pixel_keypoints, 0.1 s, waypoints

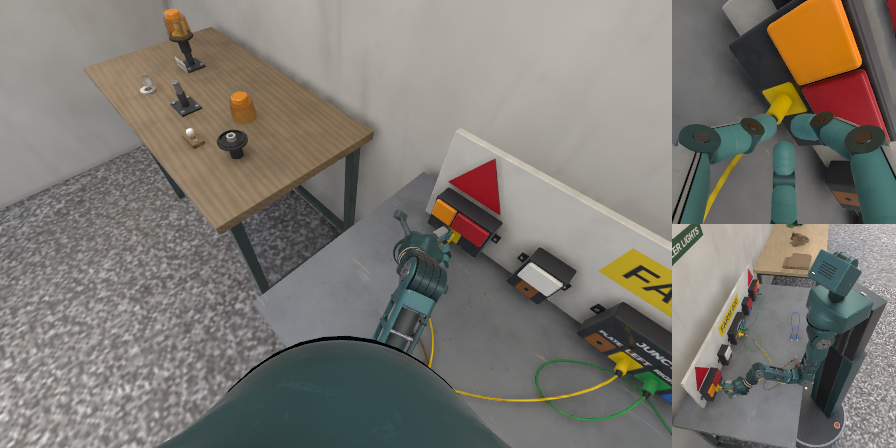R 255 43 730, 68 -18 71, 73 15 -67, 15, tips 0 -16 153, 13 8 152, -13 8 153. Base. Camera 700, 0 -58 -81

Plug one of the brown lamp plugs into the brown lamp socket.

R581550479596528486613533479i500501500m499500500 B500500499
